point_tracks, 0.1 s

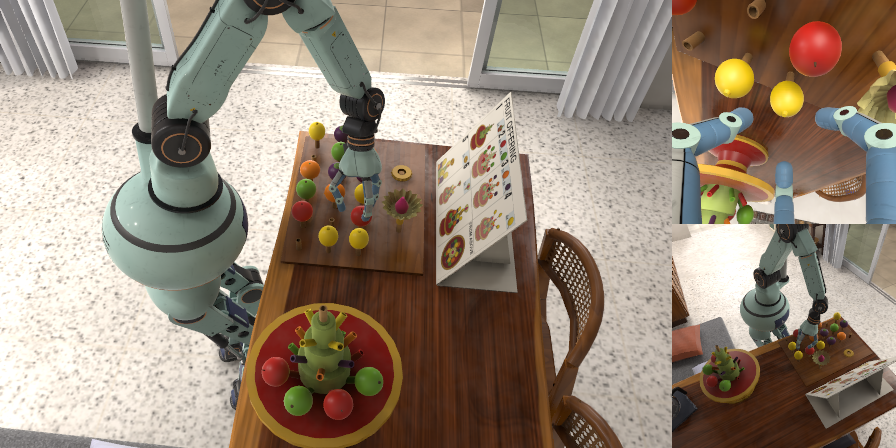R 54 -38 1425, -1 89 46, 98 10 -19, 64, tips 0 -40 147, 35 20 146, -35 20 147. Base. Camera 1997, 1 -64 -77
0: (359.6, 158.4, 1.370)
1: (340.7, 205.0, 1.433)
2: (376.3, 208.5, 1.417)
3: (0.000, -0.040, 0.147)
4: (0.035, 0.020, 0.146)
5: (-0.035, 0.020, 0.147)
base: (0.000, 0.000, 0.000)

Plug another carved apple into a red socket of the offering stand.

0: (357.2, 149.3, 1.416)
1: (342.0, 194.8, 1.483)
2: (375.8, 197.7, 1.459)
3: (0.000, -0.041, 0.147)
4: (0.035, 0.021, 0.146)
